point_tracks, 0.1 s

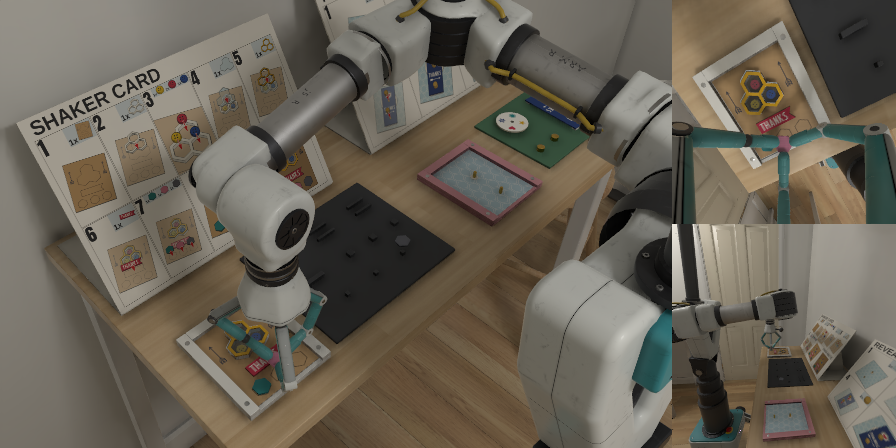R -76 194 929, -2 71 71, 97 19 -16, 15, tips 0 -13 166, 13 7 167, -13 7 167. Camera 808, 0 -71 -71
0: (274.2, 312.8, 0.844)
1: (265.2, 365.4, 0.932)
2: (290.6, 371.3, 0.926)
3: (0.000, -0.013, 0.166)
4: (0.013, 0.007, 0.167)
5: (-0.013, 0.007, 0.167)

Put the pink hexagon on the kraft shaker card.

0: (274.5, 316.3, 0.844)
1: (272.9, 369.7, 0.931)
2: (287.5, 373.2, 0.927)
3: (0.000, -0.009, 0.164)
4: (0.006, 0.003, 0.164)
5: (-0.006, 0.004, 0.163)
